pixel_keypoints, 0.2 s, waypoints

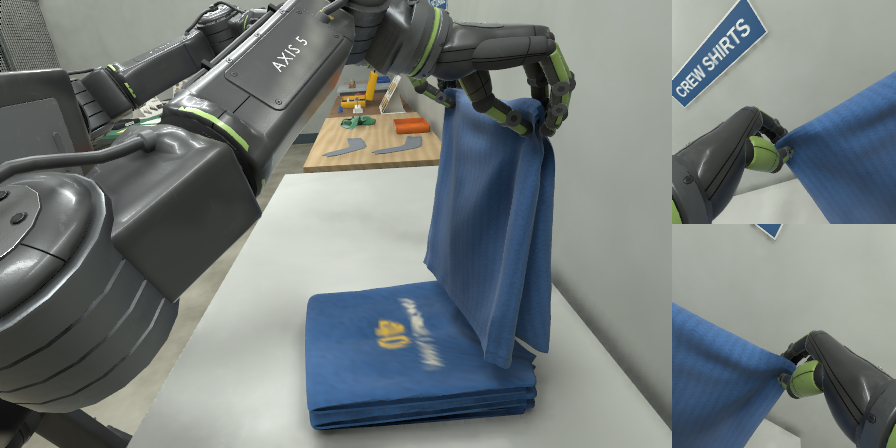R 201 -107 408, 56 70 45, 82 -52 -22, 3, tips 12 42 122, 22 60 126, 4 60 127, -13 52 122, -27 53 109. L 185 -197 622, 56 77 31, -82 55 13, 1, tips 19 -44 122, 22 -62 126, 4 -58 125, -12 -53 121, -27 -54 109. Base. Camera 503, -8 -91 -41

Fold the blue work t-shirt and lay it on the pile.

R662191505699353501715337502t507526487i498479492m500487494r500499499l500500500 L587215502622318502630309502t500476487i498520491m501508496r500500500l500500500 B500500500
